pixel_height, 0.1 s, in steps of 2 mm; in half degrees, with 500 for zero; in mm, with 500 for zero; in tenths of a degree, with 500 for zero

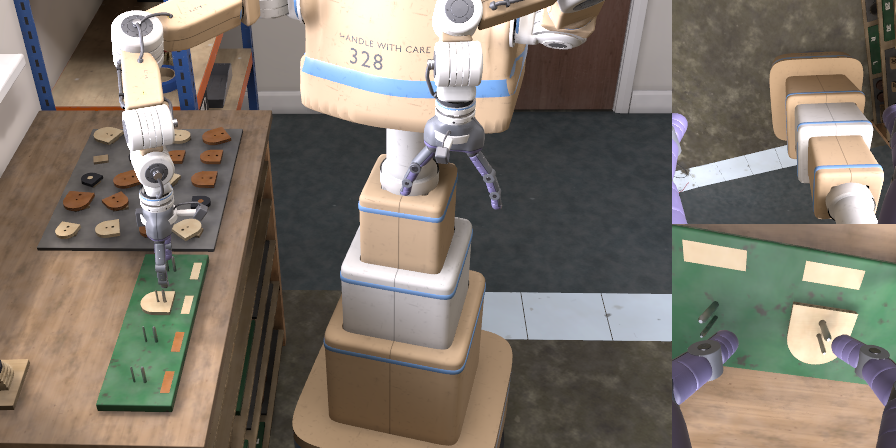R -357 1140 1356, -4 100 0, 7 0 -100, 62, tips 0 -39 146, 0 40 147. L 156 899 1231, 0 100 0, -96 0 29, 126, tips 0 75 146, 0 -74 147. Base. Camera 2022, -2 61 79, 100 3 0

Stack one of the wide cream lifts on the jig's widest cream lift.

R180244441501473498499t500500500i500499500 L450193562500500500500 B500500500
